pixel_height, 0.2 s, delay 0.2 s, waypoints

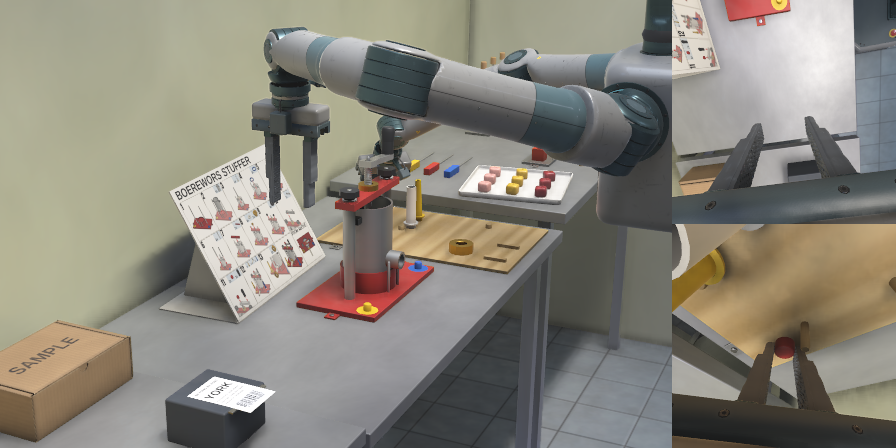R 91 863 2694, -17 87 47, -94 0 -33, 26. L -80 570 1825, 0 100 0, 89 0 -46, 57. Camera 884, 0 32 95, 100 0 0

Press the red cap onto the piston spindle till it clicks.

R372186069500500500474 L291196314499500500500
